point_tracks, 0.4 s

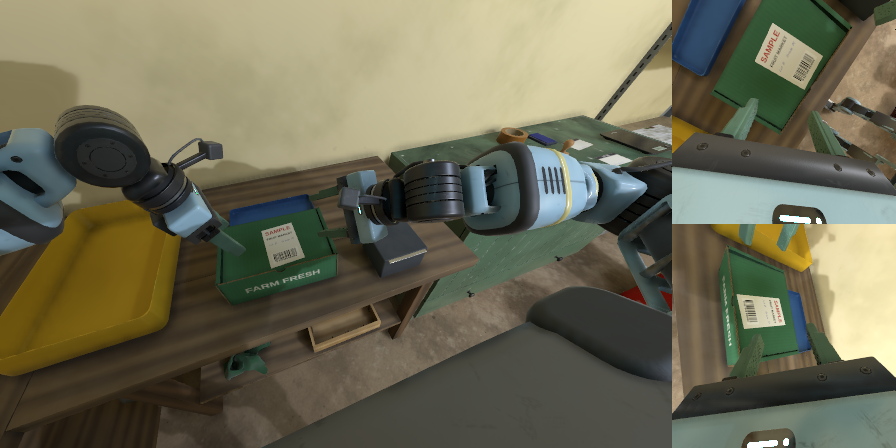R -29 -17 432, -75 11 65, -22 -97 -10, 60. L -199 22 415, 25 51 82, 63 56 -54, 70. Base. Head -20 46. Camera 503, 0 -70 -72
0: (373.9, 204.2, 0.354)
1: (324.9, 234.3, 0.436)
2: (315.4, 193.8, 0.428)
10: (172.5, 195.2, 0.316)
11: (236.9, 250.1, 0.391)
12: (219.0, 221.2, 0.439)
base: (0.000, 0.000, 0.000)
head: (-0.352, 0.799)

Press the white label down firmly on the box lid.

0: (374.1, 204.8, 0.353)
1: (324.9, 234.8, 0.435)
2: (315.4, 194.2, 0.427)
10: (172.8, 195.3, 0.317)
11: (237.1, 250.1, 0.391)
12: (219.2, 221.2, 0.440)
